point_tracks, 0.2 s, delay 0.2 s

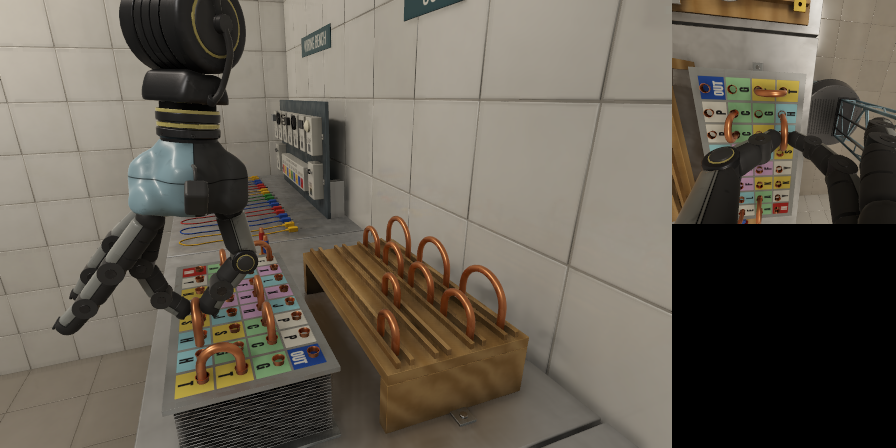R -158 83 429, -7 96 28, -94 3 -34, 7, tips 0 -16 175, 30 113 166, 0 14 178, -30 115 164. Camera 382, -2 -95 -32
0: (190.6, 192.7, 0.395)
1: (207.1, 295.8, 0.433)
2: (181.8, 298.2, 0.424)
3: (0.000, -0.016, 0.175)
4: (0.030, 0.113, 0.166)
5: (0.000, 0.014, 0.178)
6: (-0.030, 0.115, 0.164)

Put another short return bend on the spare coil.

0: (192.1, 205.5, 0.401)
1: (205.4, 306.5, 0.438)
2: (186.8, 308.4, 0.431)
3: (0.000, -0.014, 0.175)
4: (0.030, 0.119, 0.161)
5: (0.000, 0.012, 0.176)
